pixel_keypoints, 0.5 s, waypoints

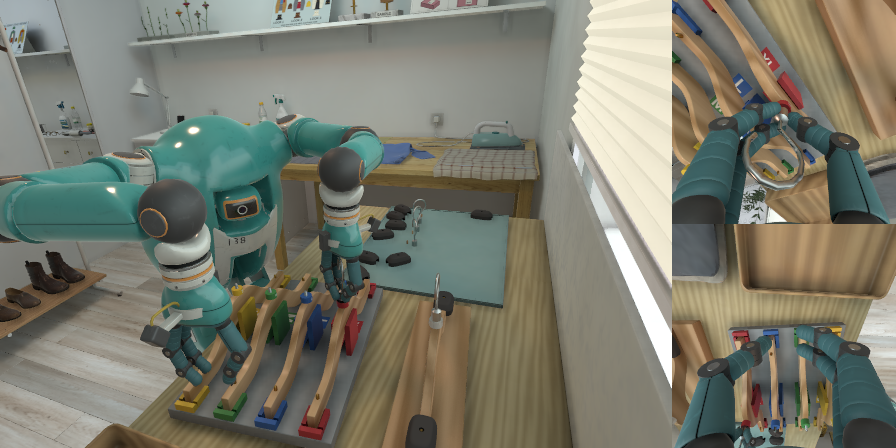R -165 199 549, 7 91 41, -96 -5 28, 27, tips 0 -22 146, 12 21 147, -12 22 147. L 12 125 747, 2 90 43, 55 36 -76, 2, tips 0 11 145, 12 -11 146, -12 -5 146. Base. Camera 563, -7 -91 -40

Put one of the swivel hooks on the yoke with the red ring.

R359607500395722499362713501t500500500i500500500m500500500 L502515497505604502504596500t500498499i500504499m500501500 B500500500
